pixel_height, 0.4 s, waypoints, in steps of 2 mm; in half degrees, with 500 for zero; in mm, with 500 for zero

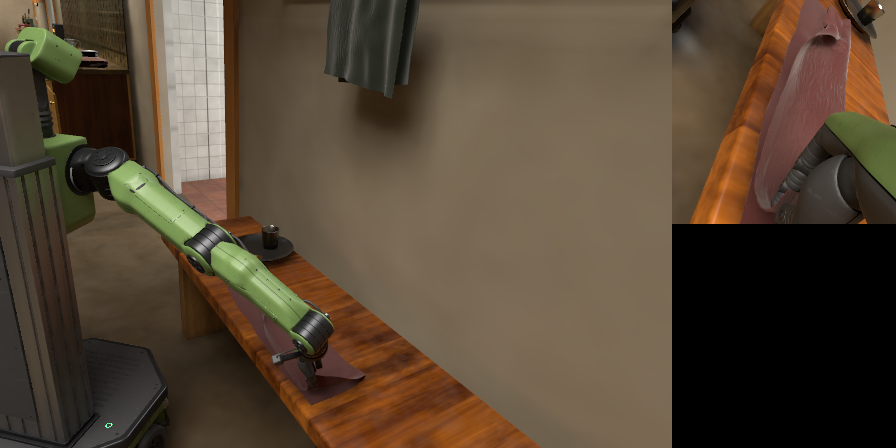R -3 760 884, 25 97 -4, -29 12 95, 0, tips 11 44 122, 17 51 124, 6 45 63, -10 43 56. Camera 796, 3 37 93, 100 -7 0

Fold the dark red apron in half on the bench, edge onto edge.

R311387013499492495500t508521490i504478488m500500500r500500500
